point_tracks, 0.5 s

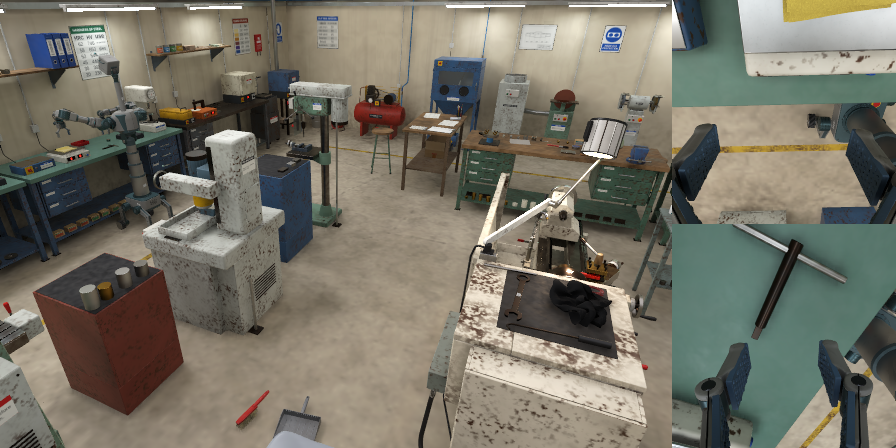R -2564 -1011 4772, 1 89 46, 100 -3 4, 55. L -2732 -883 4302, 1 89 46, 48 -41 78, 96. Base. Camera 1443, 0 -89 -46
0: (102.3, 121.6, 4.717)
1: (101.7, 132.5, 4.771)
2: (108.5, 132.3, 4.774)
10: (59.8, 123.3, 4.247)
11: (68.9, 133.8, 4.348)
12: (57.7, 136.6, 4.257)
base: (0.000, 0.000, 0.000)

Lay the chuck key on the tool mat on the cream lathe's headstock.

0: (103.7, 126.6, 4.754)
1: (104.0, 136.9, 4.818)
2: (108.9, 137.4, 4.800)
10: (59.8, 123.3, 4.248)
11: (68.9, 133.8, 4.348)
12: (57.7, 136.6, 4.257)
